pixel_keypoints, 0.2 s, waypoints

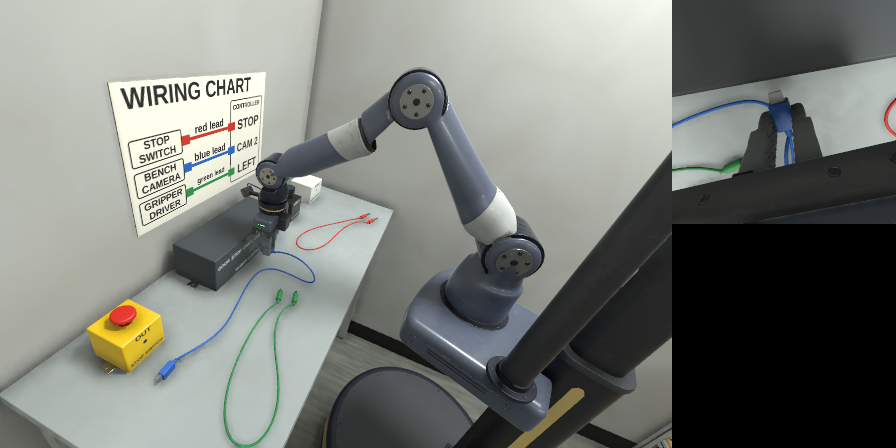R -179 64 814, -18 83 53, 24 -48 84, 17. Base. Camera 576, 18 -83 -53

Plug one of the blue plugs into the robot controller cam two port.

R436473527430533531435525521 B500500500
